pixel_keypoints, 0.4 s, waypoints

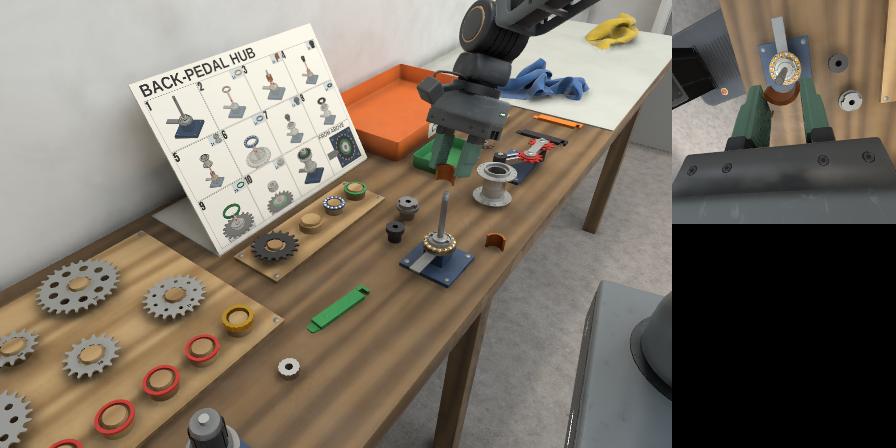R 169 -87 745, -24 93 29, -77 -37 52, 30. Camera 548, -2 -81 -59

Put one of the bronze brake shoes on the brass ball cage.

R633366566623486565596471560
